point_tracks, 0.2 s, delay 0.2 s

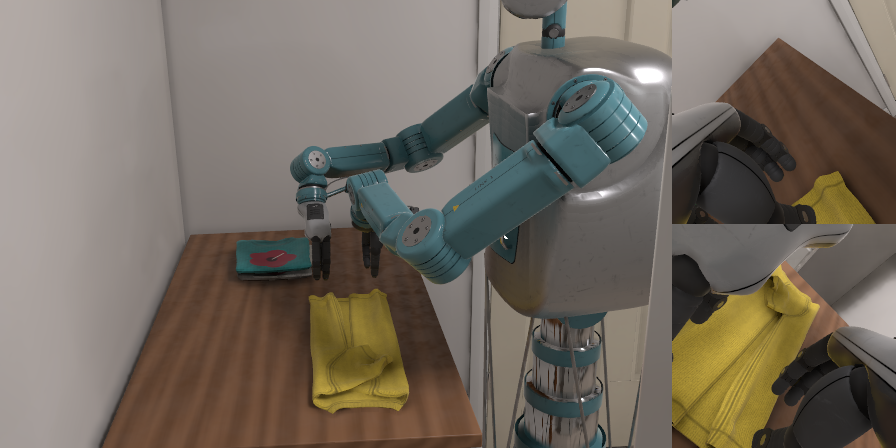R -28 93 1600, 4 95 32, 4 32 -95, 35, tips 15 22 125, 21 72 126, 4 72 125. L 78 87 1604, 4 95 32, 5 32 -95, 35, tips 15 -22 124, 21 -72 125, 4 -72 125. Base. Camera 683, -3 -95 -32
0: (318.7, 212.8, 1.562)
1: (320.9, 263.0, 1.627)
2: (321.6, 272.9, 1.574)
3: (0.015, 0.022, 0.125)
4: (0.021, 0.072, 0.126)
5: (0.004, 0.072, 0.125)
10: (371.3, 209.9, 1.565)
11: (373.7, 269.9, 1.577)
12: (371.3, 260.1, 1.630)
13: (0.015, -0.022, 0.124)
14: (0.021, -0.072, 0.125)
15: (0.004, -0.072, 0.125)
base: (0.000, 0.000, 0.000)

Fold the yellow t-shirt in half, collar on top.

0: (319.1, 233.0, 1.576)
1: (321.2, 282.0, 1.640)
2: (321.9, 292.4, 1.589)
3: (0.015, 0.023, 0.125)
10: (371.4, 230.1, 1.579)
11: (374.0, 289.4, 1.592)
12: (371.8, 279.1, 1.643)
14: (0.021, -0.071, 0.125)
